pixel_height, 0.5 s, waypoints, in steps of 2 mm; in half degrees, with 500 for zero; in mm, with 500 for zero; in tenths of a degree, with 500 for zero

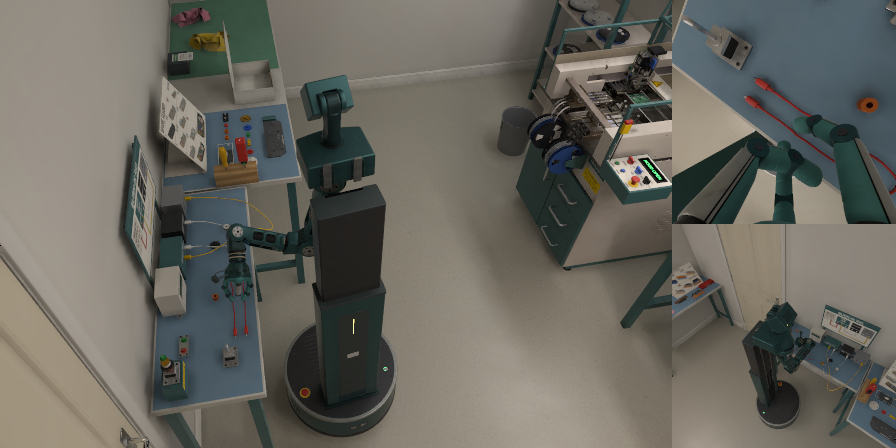R -379 1665 1096, -8 92 -38, -22 35 91, 32, tips 0 30 107, 19 11 152, -19 11 152. Base. Camera 2606, -1 75 66, 100 1 0

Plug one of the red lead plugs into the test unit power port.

R237300471501500500501t500500499i500500500m500500500 B412500502
